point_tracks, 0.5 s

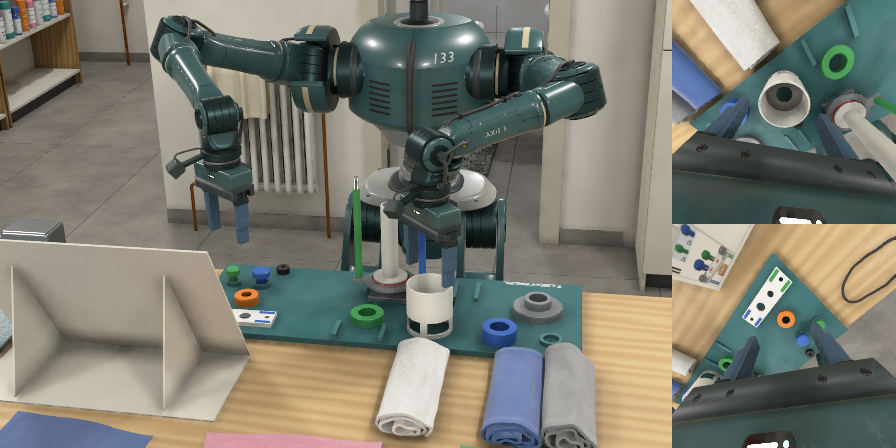R -188 10 1791, 5 92 40, -66 -27 70, 73. L 156 73 1704, 4 92 40, -50 -33 80, 94. Base. Camera 886, -4 -92 -40
0: (221.3, 164.2, 1.743)
1: (243.5, 236.0, 1.758)
2: (212.2, 221.4, 1.823)
10: (428.6, 200.2, 1.656)
11: (409.5, 254.8, 1.750)
12: (448.8, 279.6, 1.659)
base: (0.000, 0.000, 0.000)

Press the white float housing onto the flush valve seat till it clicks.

0: (221.4, 164.1, 1.743)
1: (243.5, 236.0, 1.758)
2: (212.2, 221.4, 1.823)
10: (428.0, 219.3, 1.670)
11: (409.1, 272.4, 1.763)
12: (448.1, 297.9, 1.672)
